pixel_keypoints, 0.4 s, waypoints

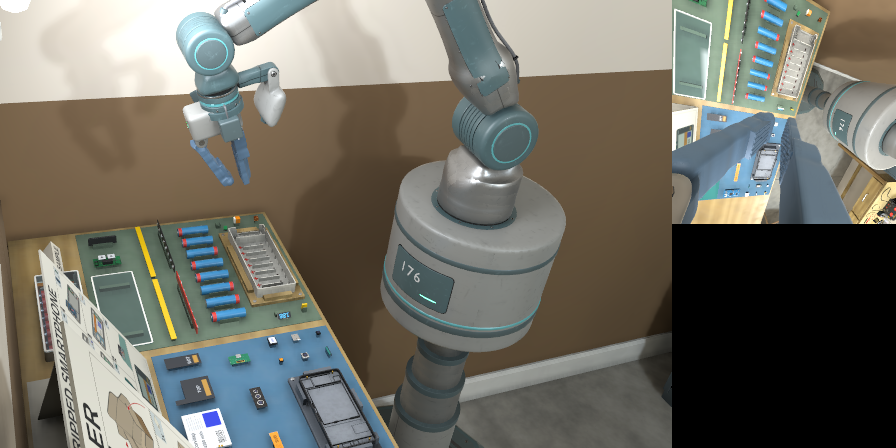R -163 -83 1288, 13 74 66, 92 -33 20, 14. Base. Camera 958, 13 -82 -55

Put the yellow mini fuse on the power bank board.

R418464562430536565446525563
